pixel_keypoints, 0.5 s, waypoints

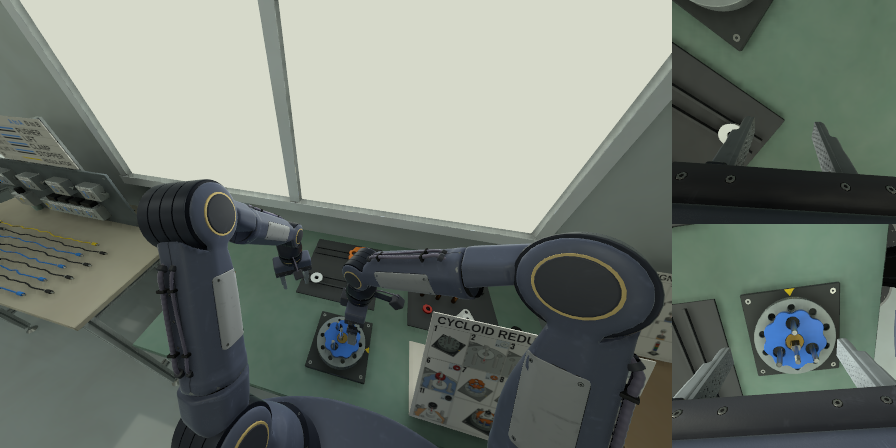R 58 263 619, 0 76 65, -29 63 -72, 110. L -136 197 757, -1 77 64, -95 19 -24, 61. Base. Camera 762, 0 -76 -65

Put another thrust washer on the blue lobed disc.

R561577551556602503550627589 L474541625465577615486569613 B500500500
